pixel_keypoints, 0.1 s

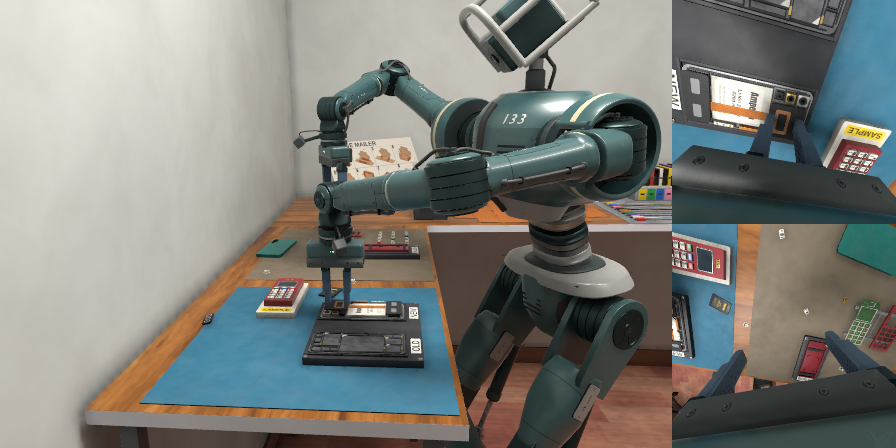R -3 -78 1302, 3 97 23, -31 -21 93, 110. L 3 151 1038, 3 97 23, -99 0 13, 27. Base. Camera 429, -4 -97 -23

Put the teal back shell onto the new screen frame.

R496382500 L498533503489617502512618502 B500500500
